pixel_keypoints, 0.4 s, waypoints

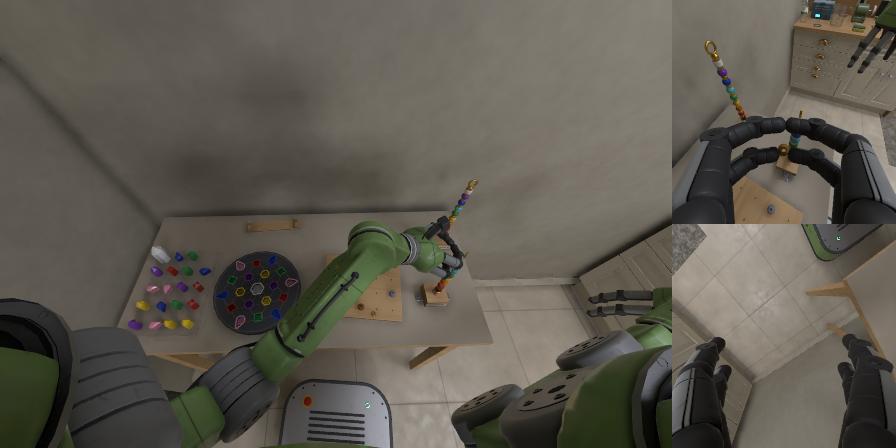R 647 219 576, 0 58 81, -83 -46 33, 126, tips 18 -74 147, 18 74 147, -18 74 147, -18 -74 147. L 259 59 611, 79 7 61, 36 76 -55, 0, tips 18 8 130, 18 -6 130, -18 -12 131, -18 13 131. Base. Camera 816, 0 -58 -81

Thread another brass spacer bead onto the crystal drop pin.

R852622500 L605537421632531450625520449t500499499i500501500m500503499r500497499 B500500500
